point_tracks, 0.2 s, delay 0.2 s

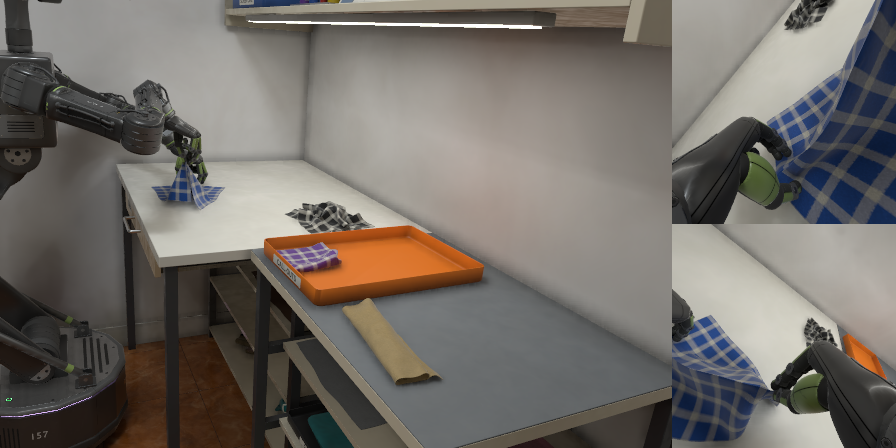R -451 -195 1748, -4 95 30, 96 -4 28, 0, tips 14 39 125, 24 49 125, 7 51 126, -10 43 56, -22 42 51. L -498 -141 1973, -6 95 31, -100 -4 -6, 35, tips 15 -18 124, 21 -66 125, 4 -69 125, -10 -41 66, -21 -39 60. Base. Camera 1318, 7 -95 -30
0: (185.4, 119.1, 1.711)
1: (183.3, 158.9, 1.745)
2: (190.1, 158.8, 1.750)
3: (0.014, 0.039, 0.125)
4: (0.024, 0.049, 0.125)
5: (0.007, 0.051, 0.126)
6: (-0.010, 0.043, 0.056)
7: (-0.022, 0.042, 0.051)
10: (189.3, 147.4, 1.935)
11: (181.7, 181.6, 1.971)
12: (198.0, 182.4, 1.975)
13: (0.015, -0.018, 0.124)
14: (0.021, -0.066, 0.125)
15: (0.004, -0.069, 0.125)
16: (-0.010, -0.041, 0.066)
17: (-0.021, -0.039, 0.060)
base: (0.000, 0.000, 0.000)

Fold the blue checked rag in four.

0: (185.4, 119.1, 1.712)
1: (183.4, 158.9, 1.745)
2: (190.2, 158.8, 1.750)
3: (0.017, 0.061, 0.117)
4: (0.020, 0.039, 0.122)
5: (0.006, 0.041, 0.121)
7: (-0.021, 0.041, 0.052)
10: (189.1, 147.9, 1.936)
11: (180.4, 182.0, 1.971)
12: (198.9, 182.9, 1.976)
13: (0.015, -0.017, 0.125)
14: (0.021, -0.073, 0.125)
15: (0.004, -0.077, 0.126)
16: (-0.010, -0.040, 0.066)
